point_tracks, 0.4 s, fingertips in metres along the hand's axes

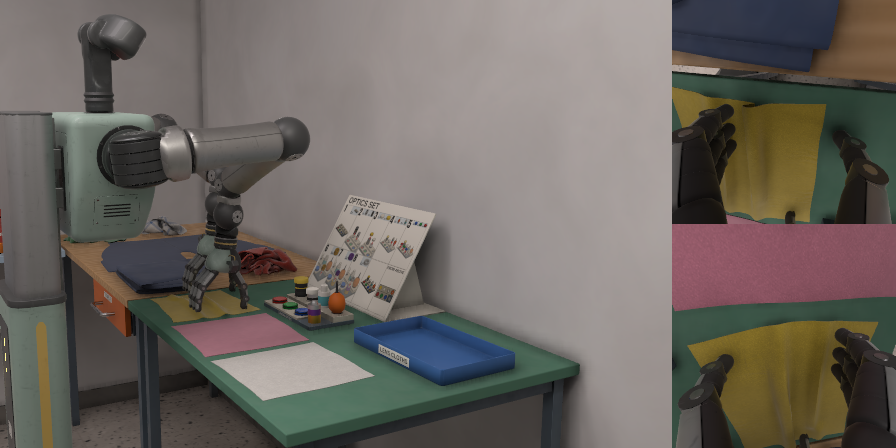R -302 206 2000, -12 99 11, -86 -5 -51, 116, tips 0 -69 145, 23 65 147, 0 64 147, -23 65 147. L -355 174 2177, -12 99 11, 86 5 51, 114, tips 0 67 145, 23 -64 147, 0 -64 147, -23 -65 147. Base. Camera 566, 0 -99 -17
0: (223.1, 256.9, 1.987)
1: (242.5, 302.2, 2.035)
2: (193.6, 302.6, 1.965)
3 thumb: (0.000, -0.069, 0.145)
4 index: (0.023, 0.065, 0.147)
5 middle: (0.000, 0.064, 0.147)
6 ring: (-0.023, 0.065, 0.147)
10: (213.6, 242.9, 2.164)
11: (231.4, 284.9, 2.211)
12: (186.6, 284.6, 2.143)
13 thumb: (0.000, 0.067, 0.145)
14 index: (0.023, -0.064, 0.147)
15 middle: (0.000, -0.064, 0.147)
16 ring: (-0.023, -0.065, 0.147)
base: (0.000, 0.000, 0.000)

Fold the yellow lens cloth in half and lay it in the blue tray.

0: (222.0, 254.4, 1.985)
1: (236.8, 299.5, 2.026)
2: (198.1, 300.2, 1.971)
3 thumb: (0.000, -0.056, 0.145)
4 index: (0.023, 0.048, 0.147)
5 middle: (0.000, 0.047, 0.147)
6 ring: (-0.023, 0.047, 0.147)
10: (211.8, 240.0, 2.160)
11: (225.6, 282.0, 2.200)
12: (189.7, 282.0, 2.146)
13 thumb: (0.000, 0.056, 0.145)
14 index: (0.023, -0.047, 0.147)
15 middle: (0.000, -0.047, 0.147)
16 ring: (-0.023, -0.049, 0.147)
